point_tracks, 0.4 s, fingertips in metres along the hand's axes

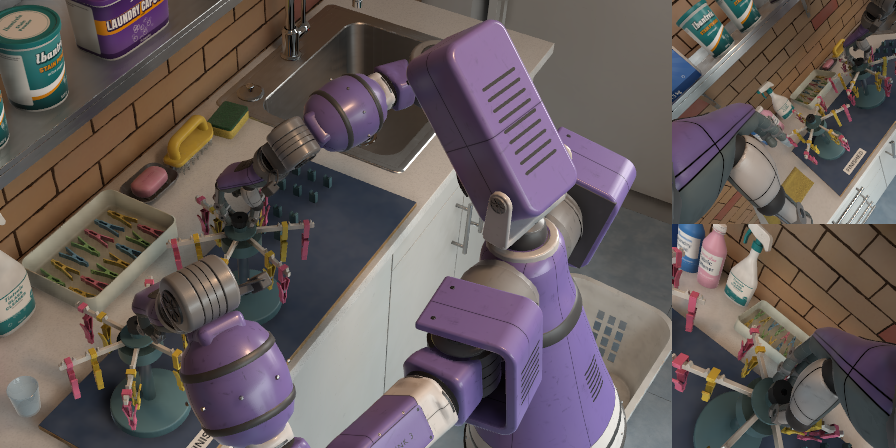R -171 -10 1846, 0 73 68, -91 -29 31, 24, tips 15 27 124, 25 65 126, 6 66 125, -10 41 59. L -205 157 1340, -1 73 68, 62 54 -57, 90, tips 15 6 124, 23 -99 125, 6 -99 125, -10 -40 66. Base. Camera 1477, 1 -73 -68
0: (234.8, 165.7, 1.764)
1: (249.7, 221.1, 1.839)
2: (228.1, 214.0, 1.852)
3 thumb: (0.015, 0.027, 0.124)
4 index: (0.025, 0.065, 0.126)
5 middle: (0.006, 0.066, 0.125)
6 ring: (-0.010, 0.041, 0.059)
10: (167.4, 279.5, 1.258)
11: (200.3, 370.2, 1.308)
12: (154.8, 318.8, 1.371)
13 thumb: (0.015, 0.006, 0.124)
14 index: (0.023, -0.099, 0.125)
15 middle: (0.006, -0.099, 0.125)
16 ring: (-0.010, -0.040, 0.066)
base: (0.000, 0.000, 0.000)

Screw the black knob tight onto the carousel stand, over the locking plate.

0: (235.0, 165.9, 1.765)
1: (240.7, 223.2, 1.836)
2: (236.6, 212.6, 1.857)
3 thumb: (0.017, 0.042, 0.119)
4 index: (0.023, 0.054, 0.123)
5 middle: (0.006, 0.059, 0.122)
6 ring: (-0.010, 0.041, 0.057)
10: (167.5, 279.6, 1.258)
11: (200.3, 370.3, 1.308)
12: (154.8, 318.8, 1.371)
14 index: (0.024, -0.099, 0.126)
15 middle: (0.006, -0.100, 0.126)
16 ring: (-0.010, -0.041, 0.066)
